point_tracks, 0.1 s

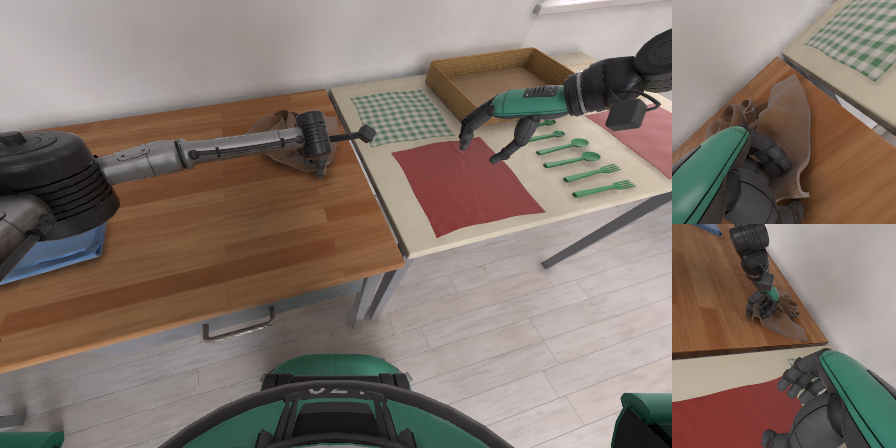R 281 -143 475, -11 48 87, -83 -53 19, 45, tips 15 17 124, 21 77 125, 4 77 126, -13 77 122, -28 79 109. L -46 -150 636, -2 47 88, 18 87 -46, 36, tips 15 -21 124, 21 -72 125, 4 -72 125, -13 -70 122, -28 -71 110. Base. Head 0 49. Camera 1267, 0 -55 -84
0: (529.6, 89.6, 0.371)
1: (496.0, 156.9, 0.469)
2: (464.5, 141.1, 0.481)
3: (0.015, 0.017, 0.124)
4: (0.021, 0.077, 0.125)
5: (0.004, 0.077, 0.126)
6: (-0.013, 0.077, 0.122)
7: (-0.028, 0.079, 0.109)
10: (315.0, 127.5, 0.531)
11: (319.0, 173.6, 0.624)
12: (315.8, 157.3, 0.649)
13: (0.015, -0.021, 0.124)
14: (0.021, -0.072, 0.125)
15: (0.004, -0.072, 0.125)
16: (-0.013, -0.070, 0.122)
17: (-0.028, -0.071, 0.110)
base: (0.000, 0.000, 0.000)
head: (-0.001, 0.850)

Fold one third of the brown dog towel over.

0: (529.3, 89.5, 0.371)
1: (495.8, 156.7, 0.469)
2: (464.5, 141.0, 0.482)
4: (0.021, 0.076, 0.125)
5: (0.004, 0.076, 0.125)
10: (315.1, 128.7, 0.533)
11: (318.2, 170.4, 0.632)
12: (316.5, 161.7, 0.646)
13: (0.017, -0.043, 0.119)
14: (0.021, -0.061, 0.123)
15: (0.004, -0.066, 0.124)
16: (-0.013, -0.067, 0.122)
17: (-0.028, -0.069, 0.110)
head: (-0.003, 0.848)
